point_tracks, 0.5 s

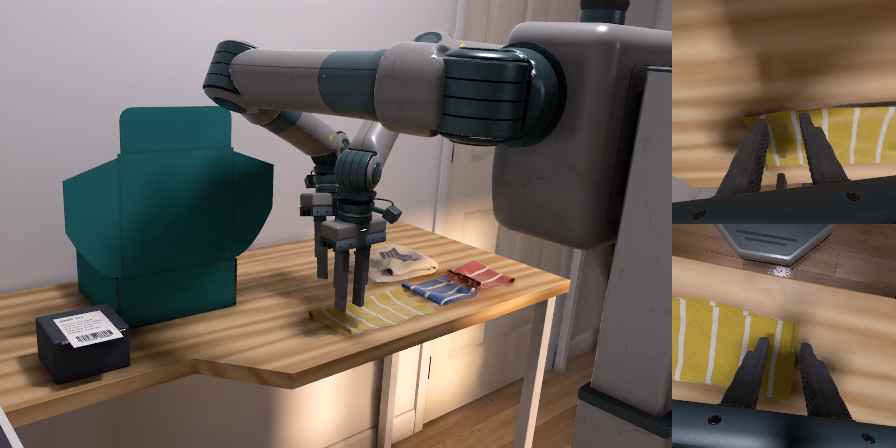R 26 151 1254, -6 96 27, -75 14 -65, 36. L -10 101 1362, 1 100 3, 77 -2 64, 36. Base. Camera 547, 6 -96 -27
0: (352.3, 241.8, 1.221)
1: (358.9, 297.8, 1.272)
2: (337.7, 304.1, 1.236)
10: (329.8, 214.0, 1.359)
11: (340.6, 270.1, 1.380)
12: (319.9, 272.0, 1.344)
base: (0.000, 0.000, 0.000)

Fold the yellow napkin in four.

0: (351.3, 257.1, 1.219)
1: (358.9, 311.7, 1.272)
2: (338.0, 319.3, 1.235)
10: (329.7, 214.1, 1.359)
11: (340.6, 270.2, 1.380)
12: (319.9, 272.1, 1.344)
